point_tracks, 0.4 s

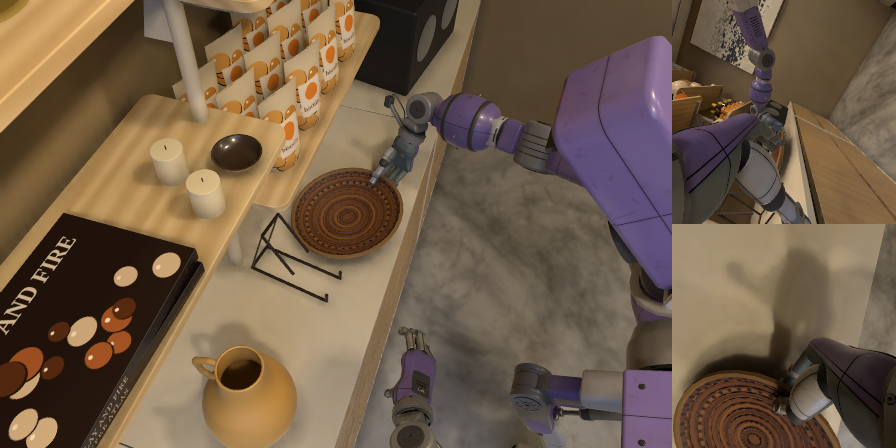R 94 -102 1384, -66 75 1, 29 25 92, 0, tips 15 36 124, 20 51 126, 4 51 124, -12 47 122. L 123 264 1046, -28 4 96, -43 89 -16, 96, tips 15 9 124, 21 -102 125, 4 -102 125, -12 -103 122. Camera 1074, 0 -61 -79
0: (405.8, 145.1, 1.383)
1: (372.4, 180.3, 1.374)
2: (374.3, 182.9, 1.393)
3: (0.015, 0.036, 0.124)
4: (0.020, 0.051, 0.126)
5: (0.004, 0.051, 0.124)
6: (-0.012, 0.047, 0.122)
10: (429.6, 379.1, 0.931)
11: (388.3, 393.9, 1.037)
12: (413.9, 335.9, 1.056)
13: (0.015, 0.009, 0.124)
14: (0.021, -0.102, 0.125)
15: (0.004, -0.102, 0.125)
16: (-0.012, -0.103, 0.122)

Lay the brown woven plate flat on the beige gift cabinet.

0: (404.5, 148.0, 1.386)
1: (371.9, 184.3, 1.386)
2: (374.1, 186.3, 1.404)
3: (0.019, 0.067, 0.109)
4: (0.019, 0.028, 0.115)
5: (0.005, 0.048, 0.123)
6: (-0.012, 0.043, 0.119)
10: (429.5, 379.7, 0.930)
11: (388.3, 394.5, 1.036)
12: (414.0, 336.6, 1.055)
